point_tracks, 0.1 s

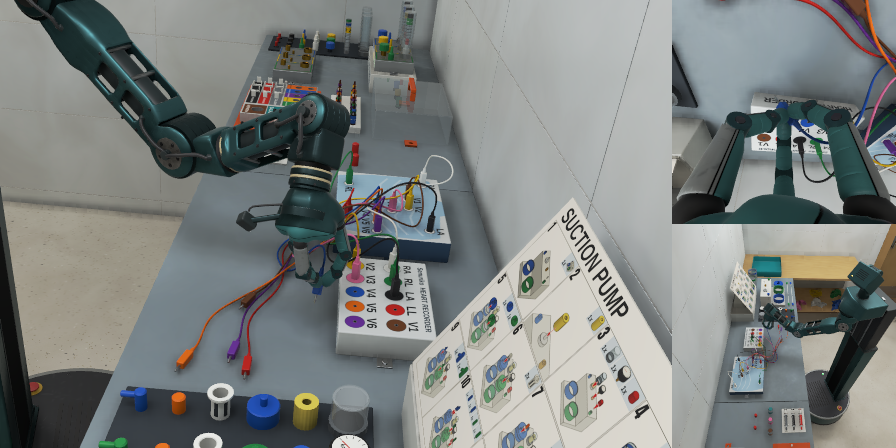R -28 84 1101, 8 84 53, 37 -52 77, 2, tips 0 -2 149, 12 7 151, -10 6 151. Base. Camera 705, 9 -87 -48
0: (308.4, 210.8, 1.037)
1: (313.5, 282.5, 1.093)
2: (319.1, 274.1, 1.110)
3: (0.000, -0.002, 0.149)
4: (0.012, 0.007, 0.151)
5: (-0.010, 0.006, 0.151)
base: (0.000, 0.000, 0.000)

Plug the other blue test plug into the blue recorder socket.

0: (312.3, 211.8, 1.033)
1: (320.9, 278.8, 1.100)
2: (329.0, 266.2, 1.119)
3: (0.000, 0.004, 0.145)
4: (-0.016, -0.003, 0.131)
5: (0.019, -0.004, 0.130)
